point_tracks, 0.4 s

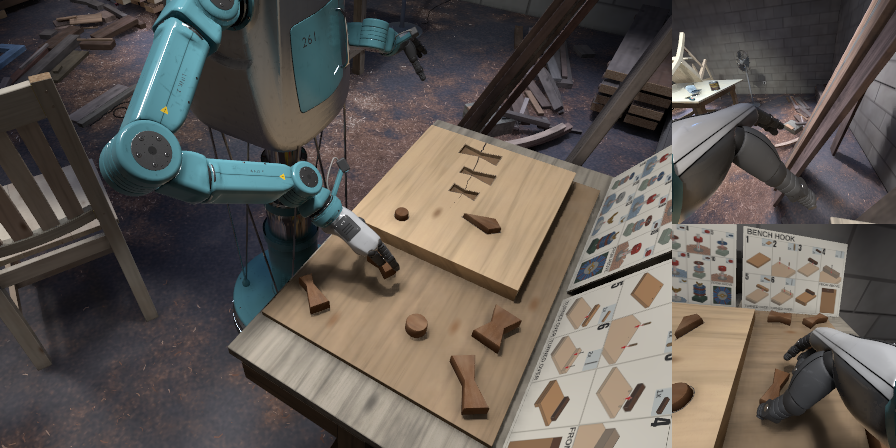R 89 55 979, 46 38 80, 54 59 -60, 53, tips 15 0 124, 15 93 125, 7 44 74. L 240 -445 1367, 64 52 56, -11 78 -61, 96, tips 15 12 123, 21 -106 124, 4 -106 125. Base. Camera 793, -1 -71 -70
0: (353.7, 227.9, 0.883)
1: (368.9, 239.4, 1.001)
2: (390.9, 262.3, 0.957)
3: (0.015, 0.000, 0.124)
4: (0.015, 0.093, 0.125)
5: (0.007, 0.044, 0.074)
10: (396.5, 30.8, 1.300)
11: (421.2, 75.4, 1.332)
12: (421.2, 51.0, 1.403)
13: (0.015, 0.012, 0.123)
14: (0.021, -0.106, 0.124)
15: (0.004, -0.106, 0.125)
base: (0.000, 0.000, 0.000)

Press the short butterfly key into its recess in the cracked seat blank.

0: (353.5, 238.8, 0.903)
1: (369.1, 249.5, 1.019)
2: (389.2, 271.0, 0.978)
3: (0.015, 0.005, 0.124)
4: (0.015, 0.089, 0.125)
